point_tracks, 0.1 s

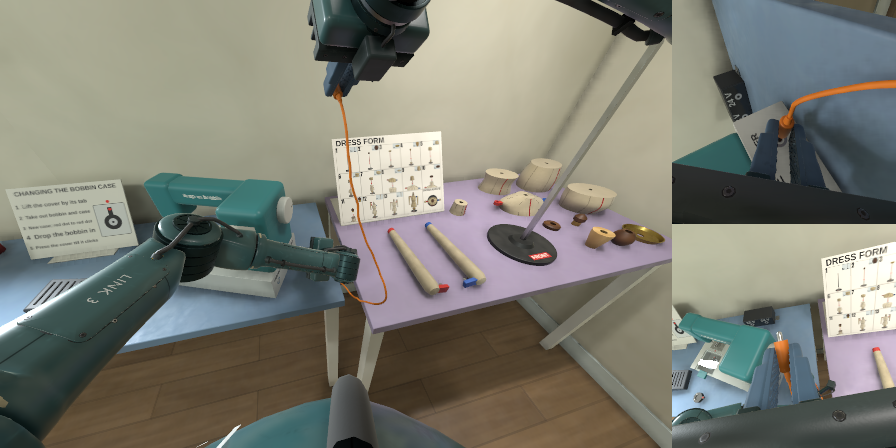R 2 -197 319, -32 4 95, 93 -16 32, 12. L -97 89 675, -56 -3 83, -11 99 -3, 13. Base. Head 3 38. Camera 527, 0 -79 -61
0: (379.2, 2.2, 0.205)
1: (325.7, 83.8, 0.313)
2: (346.9, 84.7, 0.324)
10: (323.5, 259.0, 0.576)
11: (302.3, 257.9, 0.674)
12: (303.5, 247.1, 0.676)
base: (0.000, 0.000, 0.000)
head: (0.050, 0.662)

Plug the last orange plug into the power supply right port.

0: (379.5, 2.2, 0.205)
1: (330.1, 83.9, 0.315)
2: (343.1, 84.5, 0.322)
10: (321.0, 258.6, 0.577)
11: (300.1, 255.5, 0.675)
12: (300.8, 248.9, 0.676)
